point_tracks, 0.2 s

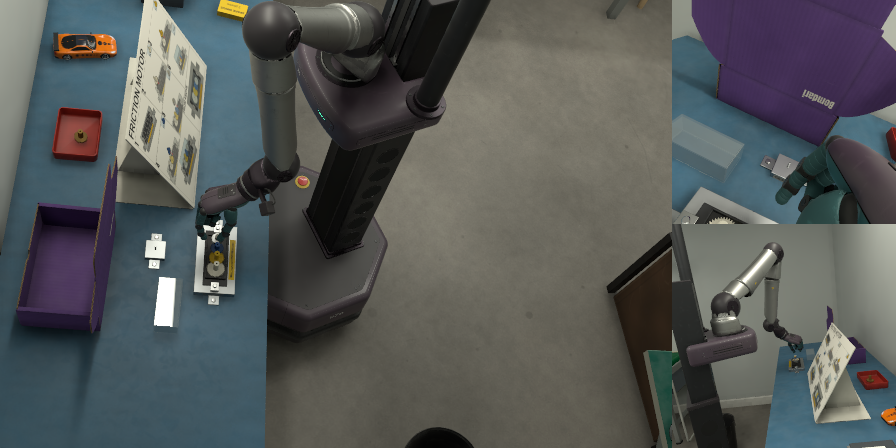R -268 25 1820, -23 72 65, -97 -10 -24, 10, tips 16 29 125, 16 64 126, 6 44 74, -10 40 66, -22 39 59. Base. Camera 1730, 20 -47 -86
0: (219.3, 193.1, 1.742)
1: (218.1, 235.1, 1.823)
2: (204.4, 233.7, 1.816)
3: (0.016, 0.029, 0.125)
4: (0.016, 0.064, 0.126)
5: (0.006, 0.044, 0.074)
6: (-0.010, 0.040, 0.066)
7: (-0.022, 0.039, 0.059)
base: (0.000, 0.000, 0.000)

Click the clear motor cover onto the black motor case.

0: (214.0, 199.0, 1.726)
1: (213.0, 241.1, 1.807)
2: (199.3, 239.8, 1.800)
4: (0.015, 0.065, 0.126)
